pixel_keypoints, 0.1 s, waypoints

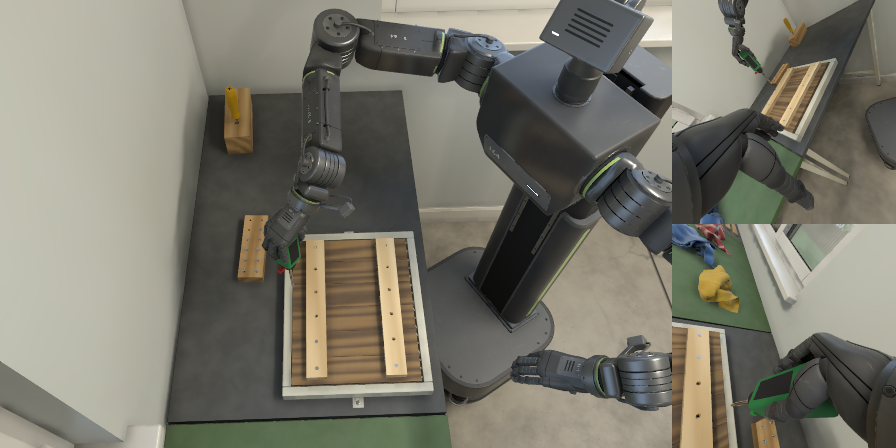R -97 58 1114, -7 57 82, -69 56 -45, 36, tips 7 3 104, 19 51 108, 2 54 109, -13 55 104, -29 46 93. L 374 273 984, 0 54 84, 88 40 -25, 81, tips 13 10 103, 18 -89 104, 3 -90 105, -11 -90 102, -24 -88 86. Base. Camera 1993, 0 -54 -84

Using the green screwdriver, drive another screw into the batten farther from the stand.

R435448535444490529429508536t494519497i498490497m501492497r502491497l505499500 L730690500735745500680706500 B500501500
